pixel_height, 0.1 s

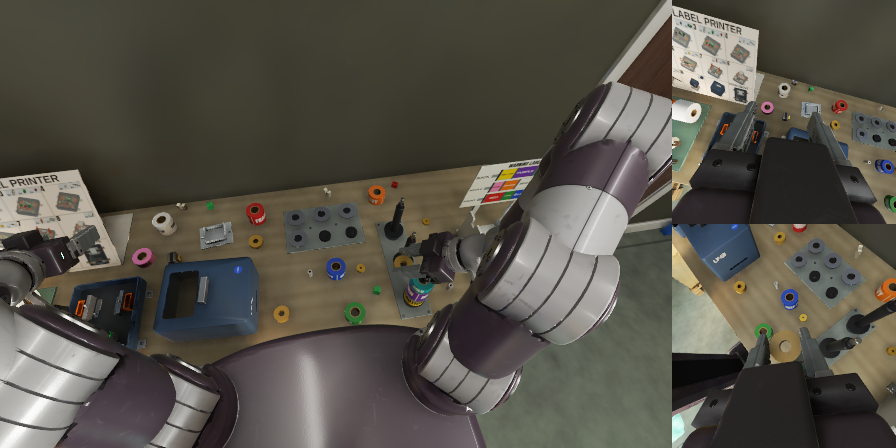R 153 667 318, -62 74 24, 36 0 93, 43. L -498 525 298, -20 61 76, 97 0 25, 72. Base. Camera 902, 0 85 53, 100 0 0

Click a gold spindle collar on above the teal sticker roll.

R422263234499500499487 L067238377500500500500 B500500500
